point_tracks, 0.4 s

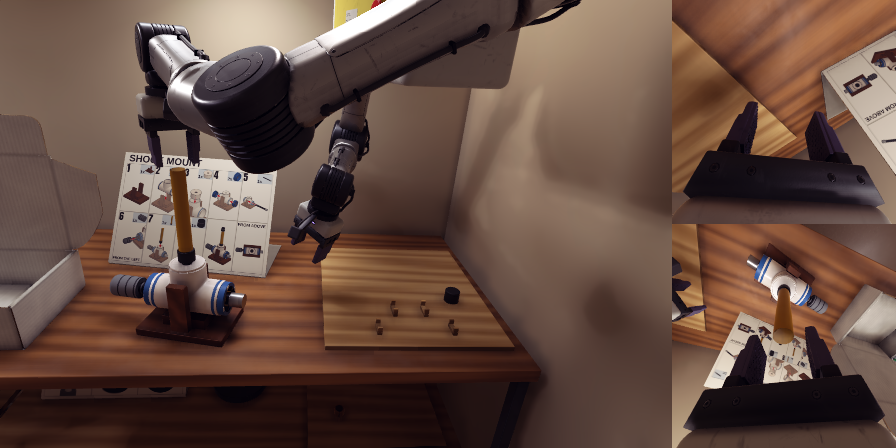R -283 -119 695, -5 92 40, -83 18 -53, 50. L -62 53 909, -32 77 55, -72 -57 39, 60. Base. Camera 539, 6 -92 -39
0: (166.7, 83.4, 0.647)
1: (194.8, 153.6, 0.713)
2: (153.2, 157.2, 0.676)
10: (323.9, 204.7, 0.843)
11: (296.4, 235.9, 0.925)
12: (320.6, 256.7, 0.893)
base: (0.000, 0.000, 0.000)

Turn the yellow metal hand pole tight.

0: (168.4, 96.1, 0.656)
1: (195.8, 164.4, 0.722)
2: (154.9, 168.5, 0.684)
10: (323.9, 204.7, 0.843)
11: (296.4, 235.9, 0.925)
12: (320.6, 256.7, 0.894)
